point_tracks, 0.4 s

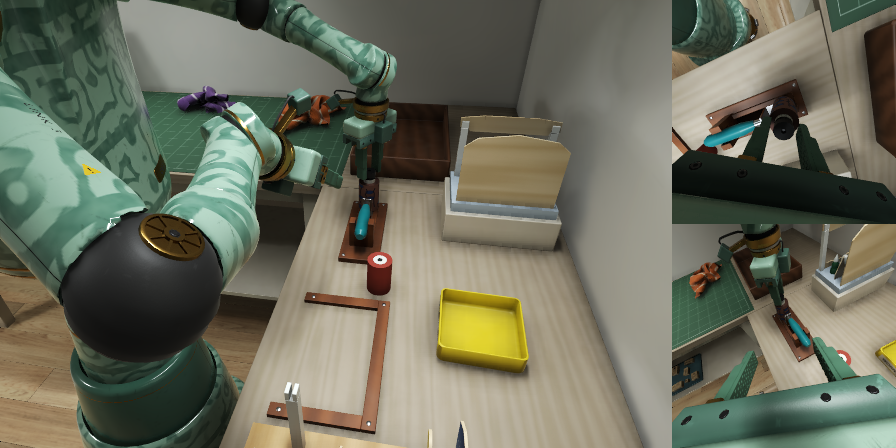R -37 -79 729, 38 9 92, 88 26 -39, 75. L 70 -115 948, 2 81 58, 71 -42 57, 35. Base. Camera 580, -2 -81 -58
0: (274.7, 157.7, 0.619)
1: (287.7, 168.1, 0.748)
2: (337.9, 180.9, 0.710)
10: (369.6, 114.3, 0.878)
11: (376.6, 163.9, 0.964)
12: (359.3, 173.1, 0.932)
base: (0.000, 0.000, 0.000)

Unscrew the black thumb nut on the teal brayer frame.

0: (274.6, 157.7, 0.619)
1: (287.7, 168.1, 0.748)
2: (337.9, 180.9, 0.710)
10: (369.9, 114.5, 0.878)
11: (374.7, 165.2, 0.960)
12: (361.8, 172.1, 0.937)
